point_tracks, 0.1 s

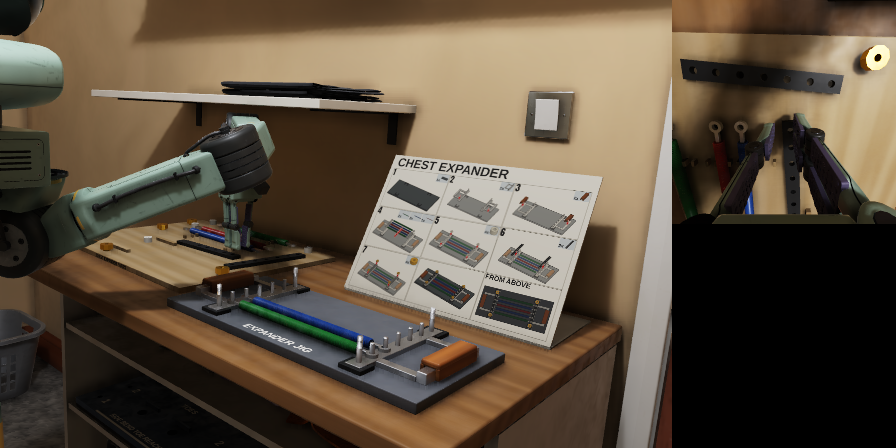R -216 35 1366, -5 98 17, -68 9 -73, 23. Base. Camera 354, 5 -98 -19
0: (239.7, 185.3, 1.345)
1: (245.9, 237.7, 1.381)
2: (230.5, 239.8, 1.350)
base: (0.000, 0.000, 0.000)

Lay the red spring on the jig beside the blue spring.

0: (240.7, 181.4, 1.397)
1: (246.9, 231.8, 1.435)
2: (232.1, 233.8, 1.403)
